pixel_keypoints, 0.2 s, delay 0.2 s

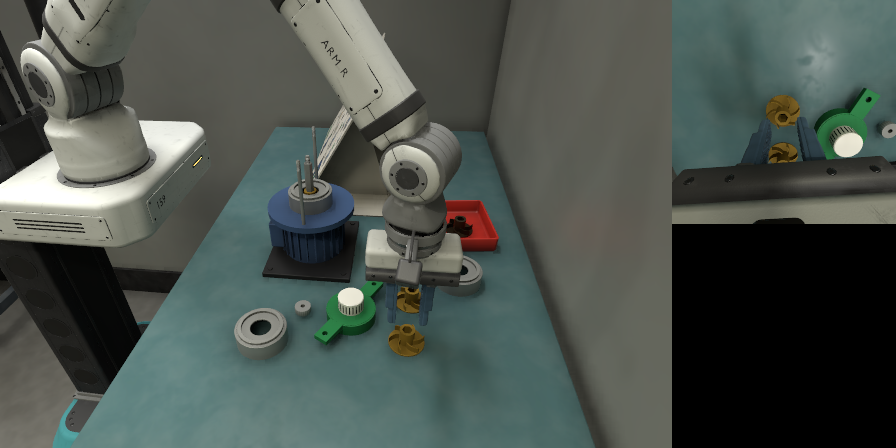R 96 120 579, 3 82 57, -99 -5 13, 30. Base. Camera 491, -3 -82 -57

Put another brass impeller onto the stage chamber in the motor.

R575554530589655528552651528 B500500500
